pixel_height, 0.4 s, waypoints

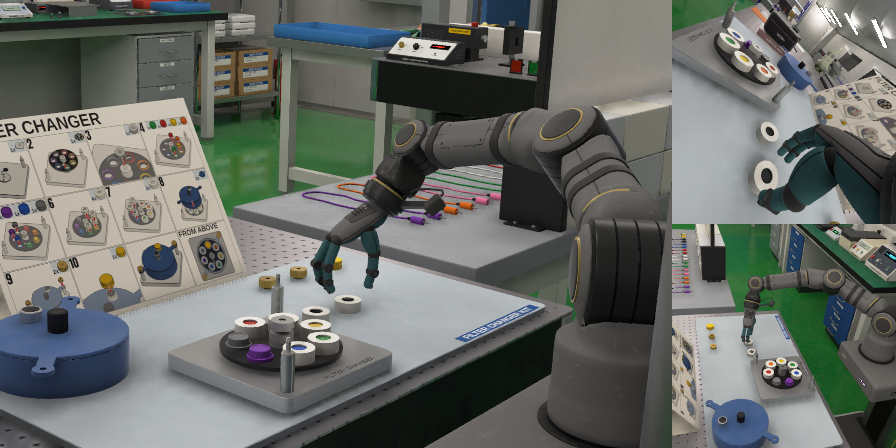R 38 485 1503, 0 100 0, -94 0 -35, 46, tips 13 10 104, 20 68 105, 5 68 105. Base. Camera 537, 1 26 97, 100 -4 0

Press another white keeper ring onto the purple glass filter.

R347296030500500500490t500506500i500494500m501496500 B500500500
